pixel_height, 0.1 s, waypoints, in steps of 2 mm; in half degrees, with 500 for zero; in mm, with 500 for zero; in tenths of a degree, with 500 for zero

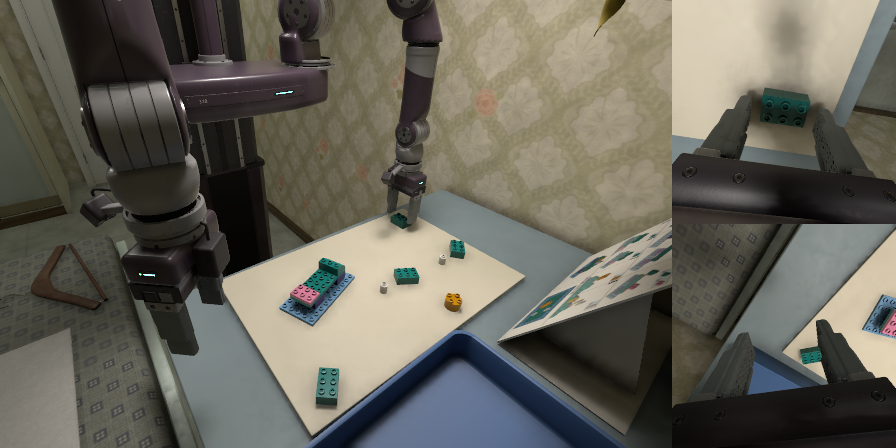R -157 297 266, 0 100 0, 10 0 99, 64. L 187 442 773, 1 100 0, -60 0 80, 64. Base. Camera 1269, 1 53 85, 100 -1 0

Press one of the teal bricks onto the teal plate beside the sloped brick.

R198317486500500500500 L400216406500499500500 B501500500
